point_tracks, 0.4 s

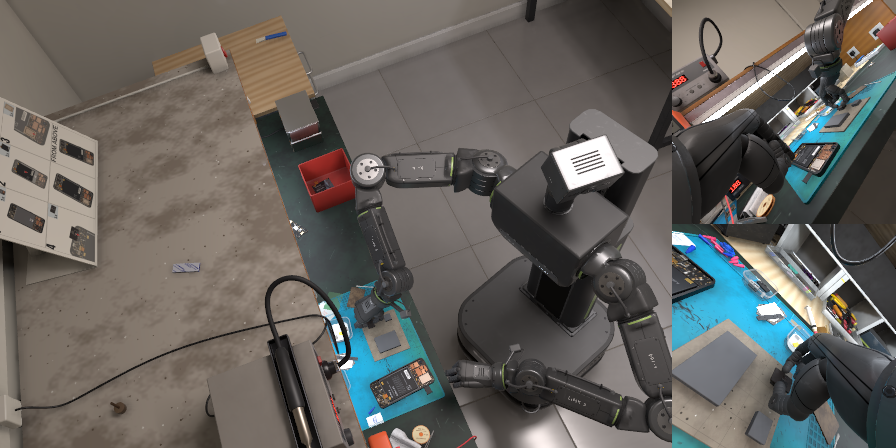R 95 279 1749, 15 50 85, -93 36 -4, 7, tips 15 24 91, 15 51 92, 6 37 57, -8 34 51, -17 33 46. L 290 376 1576, -48 36 80, 87 35 36, 0, tips 18 -37 68, 15 -38 104, 5 -37 63, -8 -34 56, -19 -32 50. Base. Camera 1657, -16 -50 -85
0: (364.1, 306.3, 1.646)
1: (373.6, 321.1, 1.749)
2: (364.5, 324.7, 1.748)
3: (0.015, 0.024, 0.091)
4: (0.015, 0.051, 0.092)
5: (0.006, 0.037, 0.057)
6: (-0.008, 0.034, 0.051)
7: (-0.017, 0.033, 0.046)
10: (482.1, 364.1, 1.480)
11: (453.6, 373.9, 1.579)
12: (447.2, 371.8, 1.572)
13: (0.018, -0.037, 0.068)
14: (0.015, -0.038, 0.104)
15: (0.005, -0.037, 0.063)
16: (-0.008, -0.034, 0.056)
17: (-0.019, -0.032, 0.050)
base: (0.000, 0.000, 0.000)

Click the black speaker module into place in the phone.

0: (364.1, 310.8, 1.629)
1: (372.5, 326.0, 1.732)
2: (365.7, 328.7, 1.731)
3: (0.015, 0.029, 0.088)
4: (0.016, 0.046, 0.090)
5: (0.006, 0.037, 0.055)
6: (-0.008, 0.034, 0.049)
7: (-0.017, 0.033, 0.044)
10: (482.2, 364.1, 1.480)
11: (453.6, 373.9, 1.579)
12: (447.2, 371.8, 1.572)
